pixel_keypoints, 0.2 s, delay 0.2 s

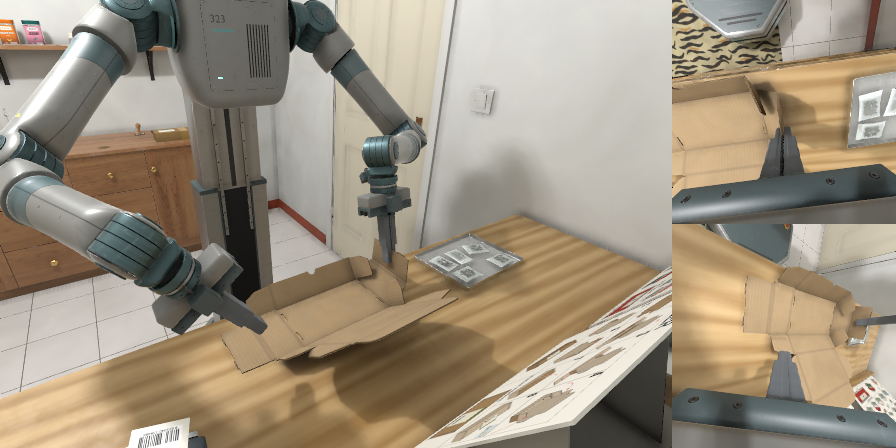R -137 175 639, 49 57 66, 67 -73 13, 0. L 132 82 910, 11 96 25, 83 -23 51, 2. Base. Camera 567, 2 -89 -45

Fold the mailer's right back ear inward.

R370607494416658495424645495 L549476501560542509544551491 B500500500
